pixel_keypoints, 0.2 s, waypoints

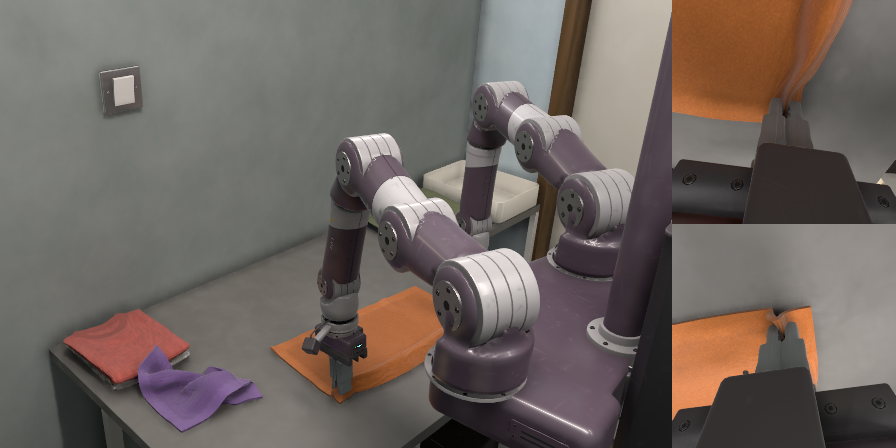R 299 204 1592, 2 93 36, 68 25 -69, 4. L 11 310 1358, 3 93 37, 68 26 -69, 5. Base. Camera 1667, 2 -90 -43

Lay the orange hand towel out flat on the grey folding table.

R635565496627633499633637502 L506663496510746499499735502 B500501500
